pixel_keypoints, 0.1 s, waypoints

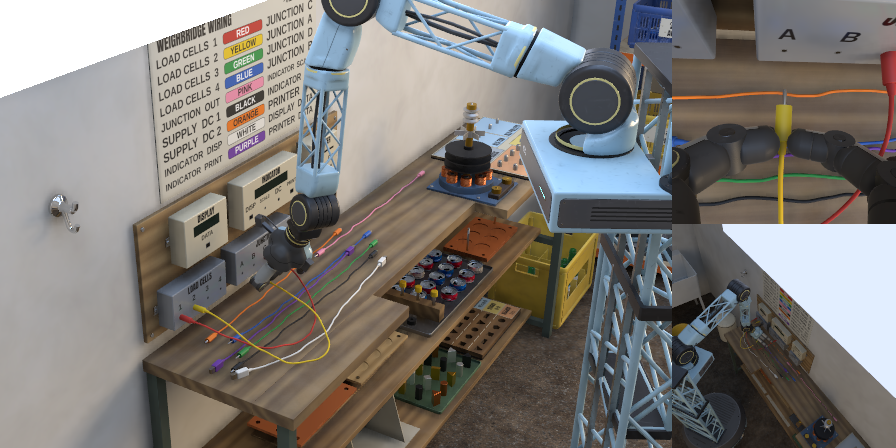R -160 130 2278, -41 57 71, 57 -45 69, 5, tips 0 -16 159, 30 99 174, 0 12 161, -30 100 174. Base. Camera 2041, 1 -89 -45

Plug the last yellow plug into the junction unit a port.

R443538505422584506427578504t500520486i500499500m500469477r500500501 B500500500
